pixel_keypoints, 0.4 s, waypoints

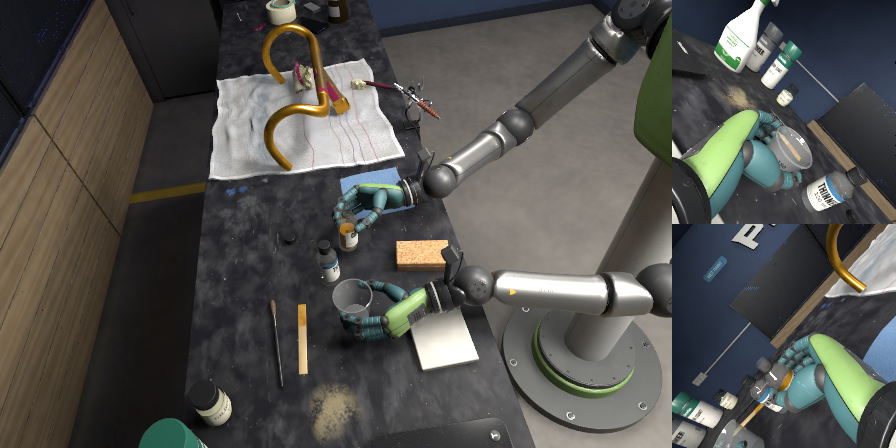R 24 -5 987, -58 70 -40, -80 -40 45, 38, tips 15 18 124, 21 70 126, 4 71 125, -12 71 122, -28 90 109. L 36 147 893, -84 -14 52, 46 -70 55, 62, tips 15 -8 124, 21 -85 125, 3 -85 125, -12 -82 122, -27 -81 109. Camera 825, -11 -66 -75

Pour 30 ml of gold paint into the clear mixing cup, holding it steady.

R550415446529492473512479460t502514498i500492498m500495499r500497499l500500500 L576637500525594495510635505t500492500i500505500m501502500r500502500l500500500
